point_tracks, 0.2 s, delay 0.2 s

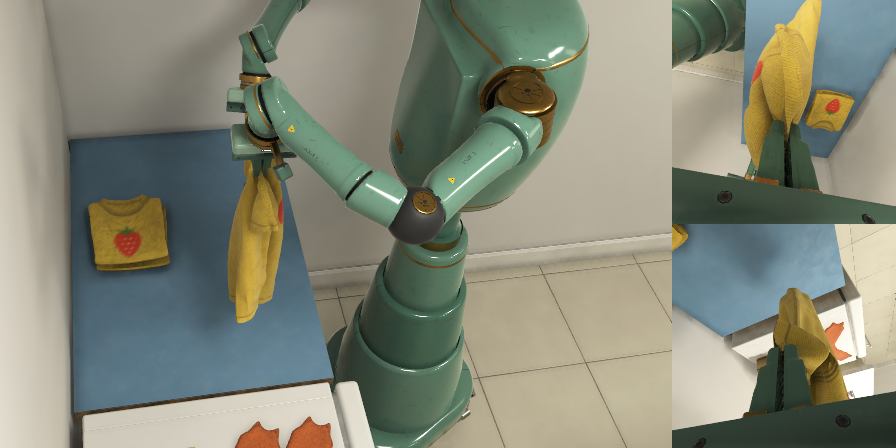R -179 -164 1794, -9 96 25, 100 8 5, 3. L -137 -100 1529, -15 43 89, -98 7 -20, 3. Base. Camera 1620, 10 -67 -73
0: (254.3, 89.0, 1.763)
1: (244.9, 145.3, 1.793)
2: (255.9, 146.2, 1.794)
10: (264.4, 132.7, 1.422)
11: (253.0, 167.8, 1.527)
12: (265.5, 167.1, 1.531)
base: (0.000, 0.000, 0.000)

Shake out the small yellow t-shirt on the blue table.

0: (258.3, 111.4, 1.784)
1: (247.8, 167.3, 1.802)
2: (257.2, 168.4, 1.802)
10: (254.3, 102.4, 1.417)
11: (245.9, 141.8, 1.521)
12: (257.0, 141.7, 1.524)
